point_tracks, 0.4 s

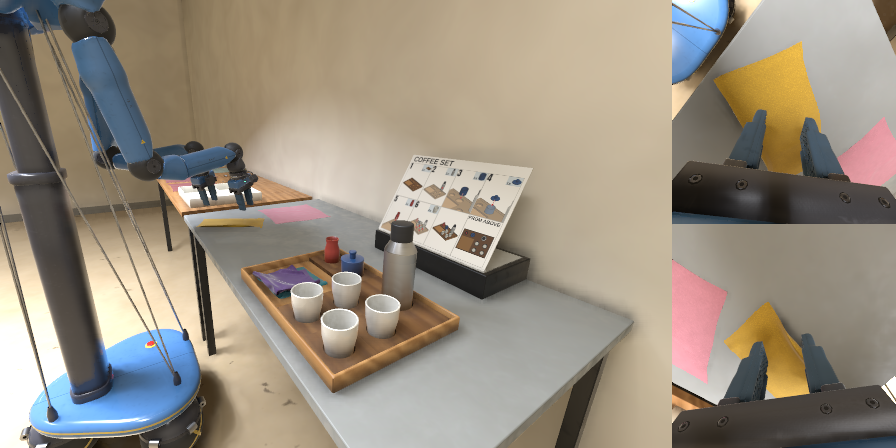R -374 -80 1322, 8 86 50, -39 49 -78, 40. L -553 -105 1397, 9 86 51, 39 -50 77, 40. Base. Camera 1233, 2 -95 -30
0: (238.4, 176.8, 1.262)
1: (249.5, 200.6, 1.345)
2: (240.7, 207.0, 1.299)
10: (201.1, 173.5, 1.337)
11: (213.9, 196.1, 1.420)
12: (204.4, 202.1, 1.374)
base: (0.000, 0.000, 0.000)

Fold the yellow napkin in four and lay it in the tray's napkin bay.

0: (233.4, 175.1, 1.267)
1: (245.9, 200.6, 1.338)
2: (234.0, 205.5, 1.297)
10: (208.5, 170.6, 1.374)
11: (221.5, 194.3, 1.446)
12: (209.8, 198.8, 1.406)
